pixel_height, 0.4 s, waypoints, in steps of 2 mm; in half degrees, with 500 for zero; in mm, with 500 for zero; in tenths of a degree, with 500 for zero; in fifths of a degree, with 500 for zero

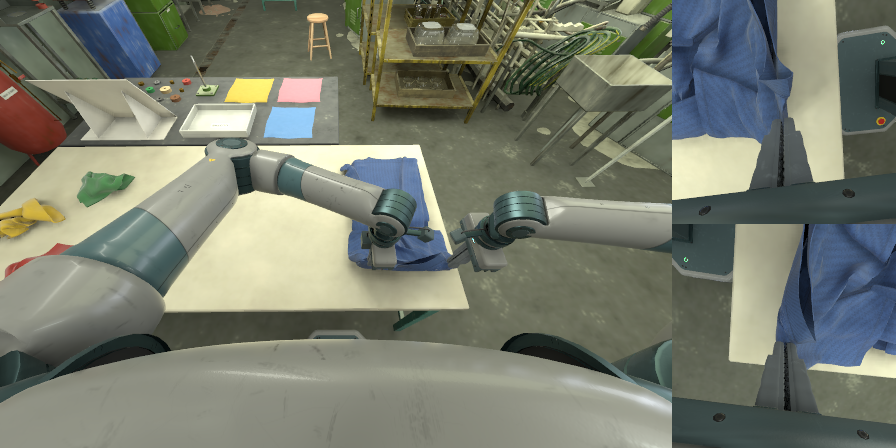R 331 596 243, 0 100 5, 0 -5 100, 2. L 101 595 247, -1 100 5, 1 5 -100, 3. Base. Head 0 58. Camera 1559, 0 85 53, 100 0 0

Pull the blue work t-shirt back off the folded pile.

R444288436503499500498 L369287436503500500501 B500500500
